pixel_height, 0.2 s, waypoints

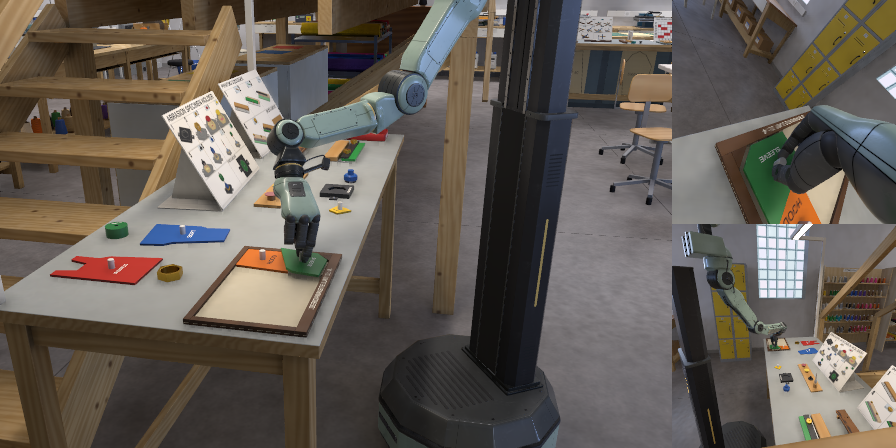R -72 546 1223, -7 100 -4, 31 -2 -95, 2, tips 20 41 148, 22 70 149, 9 55 76, -14 52 68. Base. Camera 585, 0 36 93, 100 0 0

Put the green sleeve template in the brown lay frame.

R303253034500501499498t501507498i501493498m500499500r500500500 B501500500
